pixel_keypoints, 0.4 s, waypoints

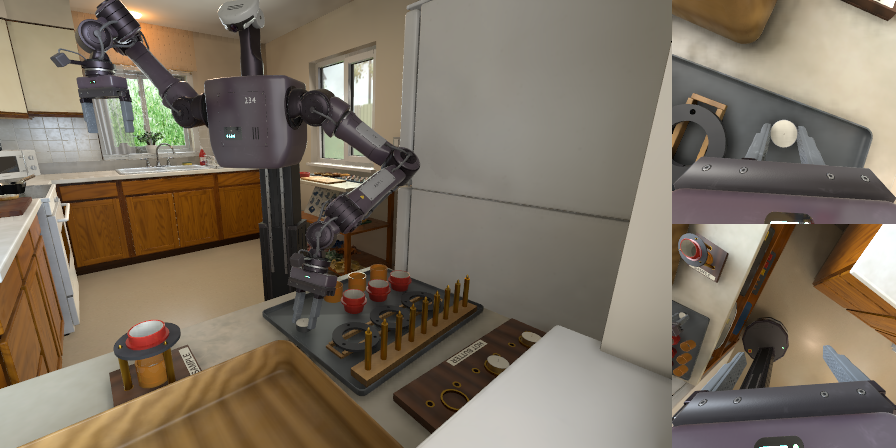R -579 -246 841, 1 96 26, -96 -6 27, 110. L -76 232 786, -20 98 -6, -83 -14 54, 37. Base. Camera 452, -1 -97 -26

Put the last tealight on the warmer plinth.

R266281500295355500256356500 L481536468463608463480616469 B500500500
